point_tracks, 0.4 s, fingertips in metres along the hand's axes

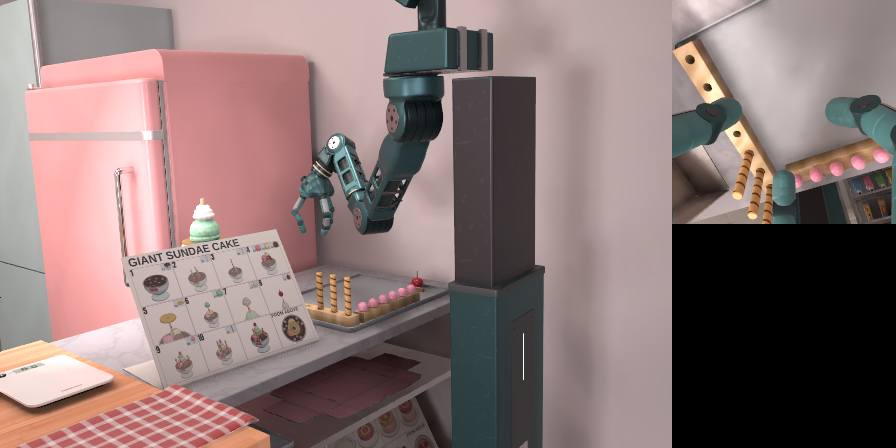R -52 12 1991, 2 98 17, 100 0 -9, 66, tips 0 -42 152, 36 21 153, -36 21 152. Base. Camera 563, -4 -99 -16
0: (315.9, 185.7, 1.971)
1: (302.0, 227.3, 1.995)
2: (331.9, 227.2, 1.987)
3 thumb: (0.000, -0.042, 0.152)
4 index: (0.036, 0.021, 0.153)
5 middle: (-0.036, 0.021, 0.152)
base: (0.000, 0.000, 0.000)

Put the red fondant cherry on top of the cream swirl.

0: (348.2, 197.8, 2.007)
1: (334.3, 238.6, 2.032)
2: (363.9, 238.4, 2.024)
3 thumb: (0.000, -0.041, 0.152)
4 index: (0.036, 0.021, 0.152)
5 middle: (-0.037, 0.021, 0.152)
